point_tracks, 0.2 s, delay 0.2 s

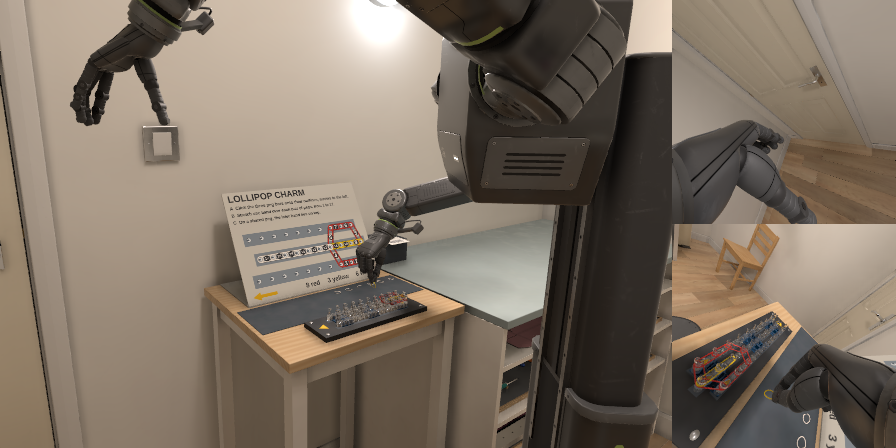R 94 138 1169, -1 98 22, -77 13 -62, 0, tips 13 36 104, 14 44 105, 6 37 57, -8 34 51, -18 34 46. L -281 -144 620, -1 97 23, 100 3 -7, 81, tips 13 10 103, 18 -89 104, 3 -89 105, -11 -90 102, -24 -88 86. Base. Camera 466, 1 -97 -23
0: (373.1, 231.6, 1.142)
1: (374.6, 276.5, 1.175)
2: (369.0, 278.1, 1.162)
3: (0.013, 0.036, 0.104)
4: (0.014, 0.044, 0.105)
5: (0.006, 0.037, 0.057)
6: (-0.008, 0.034, 0.051)
7: (-0.018, 0.034, 0.046)
10: (118.1, 21.0, 0.592)
11: (162.9, 116.8, 0.616)
12: (91.2, 116.0, 0.623)
13: (0.013, 0.010, 0.103)
14: (0.018, -0.089, 0.104)
15: (0.003, -0.089, 0.105)
16: (-0.011, -0.090, 0.102)
17: (-0.024, -0.088, 0.086)
base: (0.000, 0.000, 0.000)

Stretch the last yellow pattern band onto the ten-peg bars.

0: (370.4, 239.5, 1.180)
1: (372.1, 282.8, 1.213)
2: (366.3, 284.3, 1.202)
3: (0.013, 0.041, 0.102)
4: (0.015, 0.037, 0.103)
5: (0.006, 0.037, 0.056)
6: (-0.008, 0.034, 0.050)
7: (-0.018, 0.034, 0.045)
10: (118.0, 21.0, 0.592)
11: (162.8, 116.8, 0.616)
12: (91.1, 116.1, 0.623)
